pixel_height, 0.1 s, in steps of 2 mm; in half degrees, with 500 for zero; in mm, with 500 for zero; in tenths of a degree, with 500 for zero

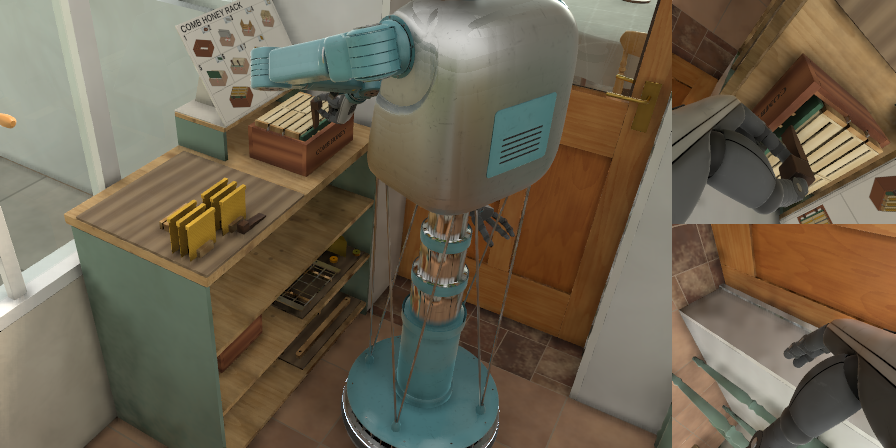R 506 1167 1573, 54 52 -66, 63 27 73, 96, tips 15 -12 123, 21 106 124, 4 106 125. L -21 818 1697, -73 14 66, -26 -96 -9, 10, tips 15 -30 124, 15 -64 125, 6 -45 63. Base. Camera 1822, 2 58 81, 100 -3 0

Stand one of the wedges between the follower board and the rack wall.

R498238327 L318106498500500500490t501488496i502511497m500500500 B500500500
